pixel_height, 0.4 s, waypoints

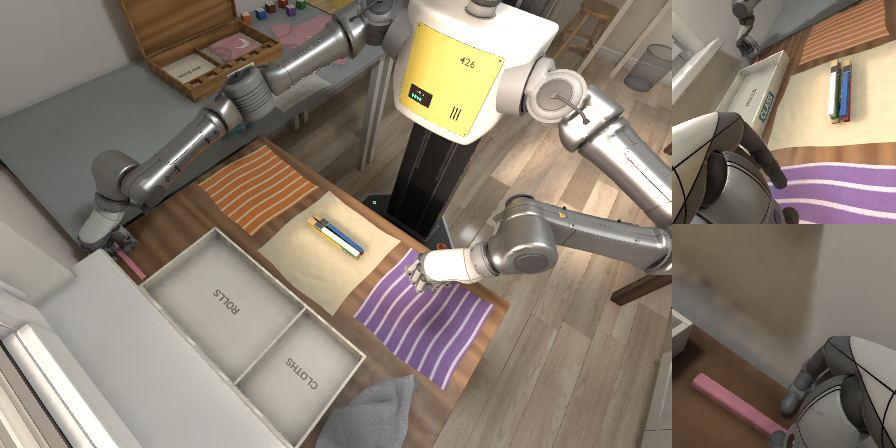R -486 758 395, 0 100 0, -65 0 -76, 9, tips 17 33 122, 18 69 124, 7 47 80, -11 44 71. L 238 660 301, 0 100 0, 100 0 -8, 9, tips 17 -32 123, 18 -69 124, 7 -47 80, -11 -44 71. Base. Camera 774, 5 83 56, 100 -6 0

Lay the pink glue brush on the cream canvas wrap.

R122257003t500500500i500500500m500500500r500500499 L425281113500500500499t500499500i500500500m500500500r500500499 B500500500
